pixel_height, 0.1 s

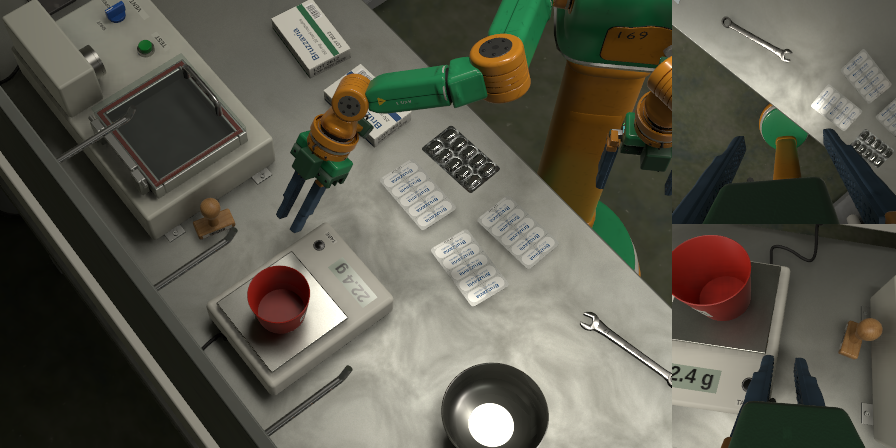R -99 1463 790, -41 84 -36, -66 0 75, 21. L 375 1314 757, 0 100 0, -99 0 13, 80. Camera 1570, -2 88 47, 100 2 0

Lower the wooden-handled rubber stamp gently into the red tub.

R257200115495508507509 L634182256500500500500
